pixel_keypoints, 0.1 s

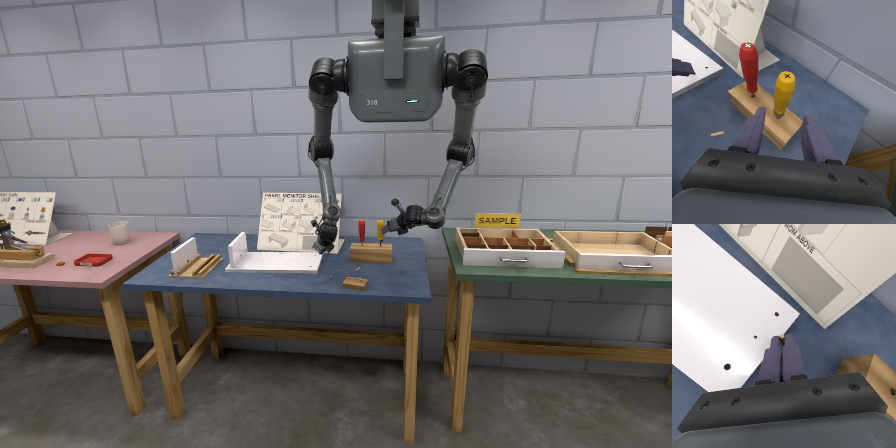R -64 119 1766, -15 42 90, 70 -60 39, 6. L 234 23 1703, -35 27 90, 90 -18 40, 50. Base. Camera 748, -4 -95 -32

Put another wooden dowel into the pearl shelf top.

R488527507482539509484538506 L566495500 B500500500
